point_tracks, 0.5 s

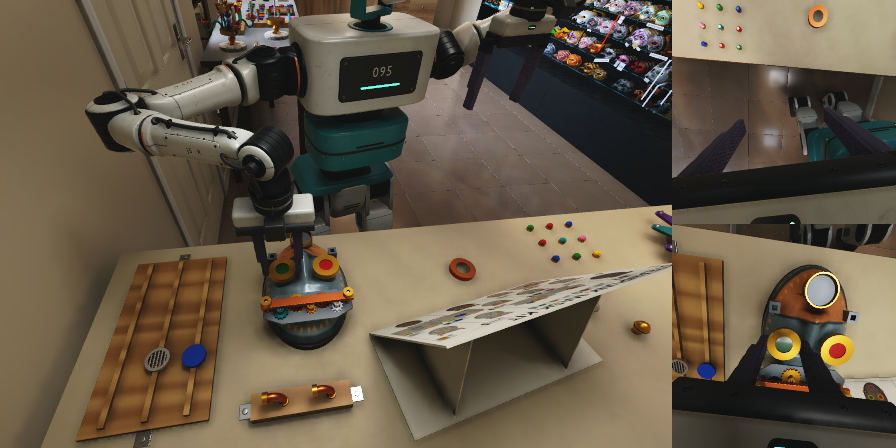R -107 84 626, -4 71 71, 99 -7 12, 53. L 366 -290 734, -4 71 70, -93 24 -29, 128. Base. Camera 610, 4 -71 -70
0: (275.2, 222.6, 0.541)
1: (262.5, 266.9, 0.622)
2: (299.5, 263.7, 0.631)
10: (514.7, 41.0, 0.650)
11: (466.5, 102.5, 0.713)
12: (516.1, 94.6, 0.756)
base: (0.000, 0.000, 0.000)

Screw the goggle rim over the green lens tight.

0: (275.6, 222.4, 0.542)
1: (273.5, 254.7, 0.645)
2: (290.2, 276.8, 0.607)
